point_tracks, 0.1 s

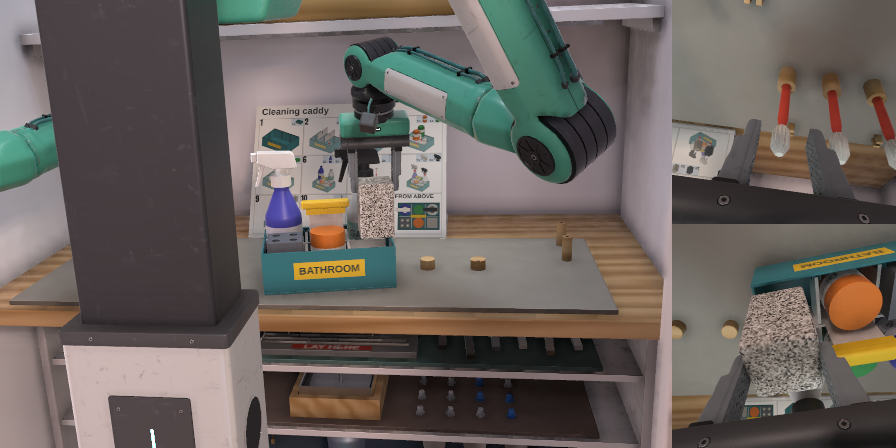R 65 -69 1321, 3 88 47, -100 5 -3, 57. L -314 -50 1474, 14 75 65, -98 -1 22, 40. Base. Camera 1287, -5 -96 -28
0: (372.9, 115.0, 1.264)
1: (396.5, 181.2, 1.322)
2: (350.8, 183.6, 1.320)
10: (149.7, 144.4, 1.396)
11: (153.5, 196.3, 1.480)
12: (183.0, 196.3, 1.467)
base: (0.000, 0.000, 0.000)

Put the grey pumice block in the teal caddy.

0: (371.7, 116.3, 1.266)
1: (392.4, 182.5, 1.324)
2: (352.6, 184.5, 1.322)
10: (149.7, 144.4, 1.396)
11: (153.6, 196.4, 1.480)
12: (183.1, 196.4, 1.467)
